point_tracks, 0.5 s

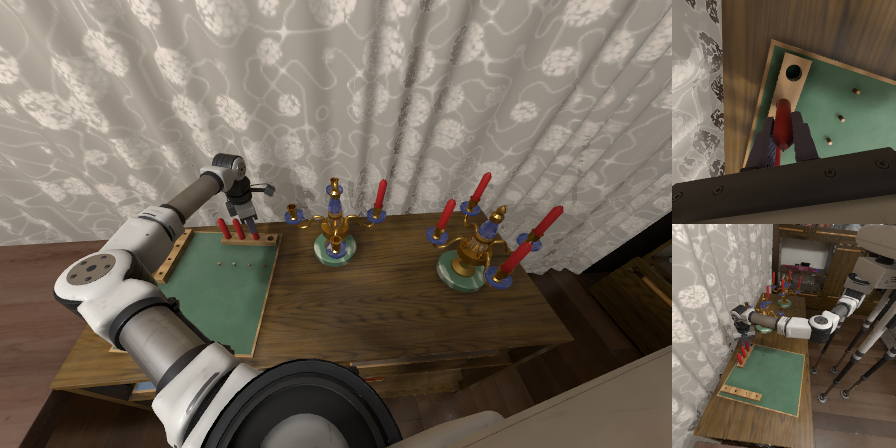R -271 9 787, 1 69 73, 47 64 -61, 19. Base. Camera 1444, 0 -69 -73
0: (240.1, 197.4, 0.700)
1: (249.4, 221.9, 0.799)
2: (252.5, 229.8, 0.775)
base: (0.000, 0.000, 0.000)

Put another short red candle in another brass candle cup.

0: (239.5, 172.3, 0.616)
1: (250.0, 203.5, 0.714)
2: (253.2, 210.8, 0.693)
